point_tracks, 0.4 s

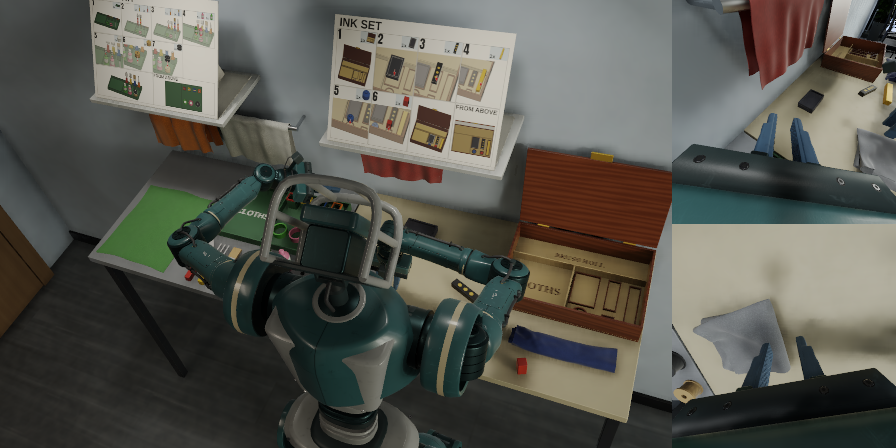R 140 158 1798, 3 62 79, 94 25 -23, 34. L -3 -108 1893, 95 9 31, 9 85 -52, 20. Base. Camera 1512, -15 -65 -75
0: (388.3, 255.8, 1.704)
1: (377.3, 278.9, 1.804)
2: (396.6, 284.3, 1.792)
10: (293.2, 180.1, 1.855)
11: (334.7, 190.7, 1.883)
12: (333.4, 178.9, 1.903)
base: (0.000, 0.000, 0.000)

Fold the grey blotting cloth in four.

0: (384.0, 256.4, 1.712)
1: (373.4, 279.3, 1.813)
2: (392.5, 284.8, 1.800)
10: (293.0, 176.9, 1.863)
11: (334.7, 186.2, 1.890)
12: (333.3, 174.1, 1.909)
